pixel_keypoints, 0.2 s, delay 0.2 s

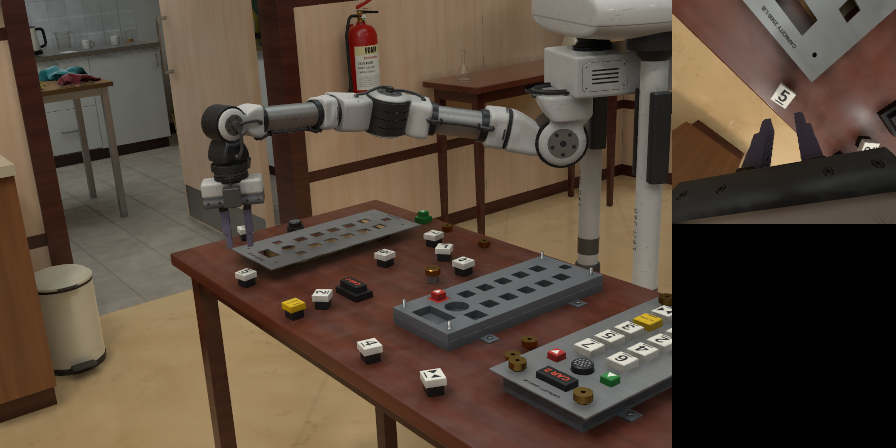R -181 31 1556, 9 95 30, 99 -11 4, 27. Base. Camera 585, -8 -95 -30

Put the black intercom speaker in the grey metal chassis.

R412412552402503550437497552
